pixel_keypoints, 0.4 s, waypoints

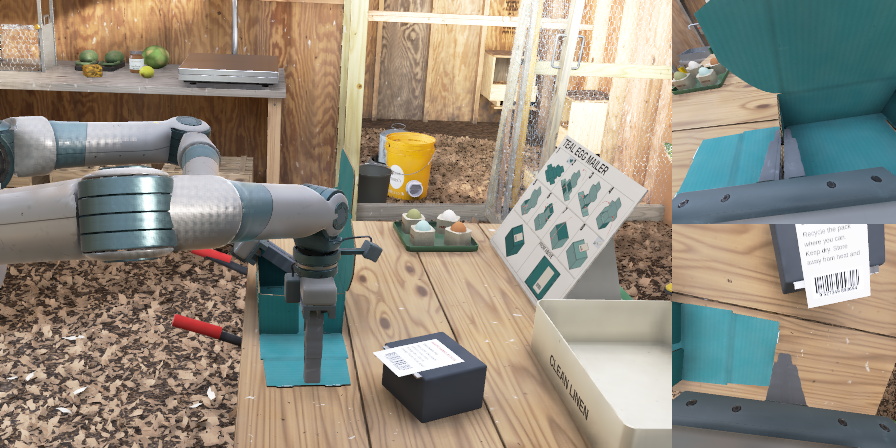R -36 228 1226, -4 96 29, 12 29 -95, 0. L -55 105 1593, 78 55 30, 12 34 -93, 3. Base. Camera 1510, 5 -94 -33

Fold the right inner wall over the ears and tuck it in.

R478610501475713503476725499 L423529501472580502471576499 B500500500
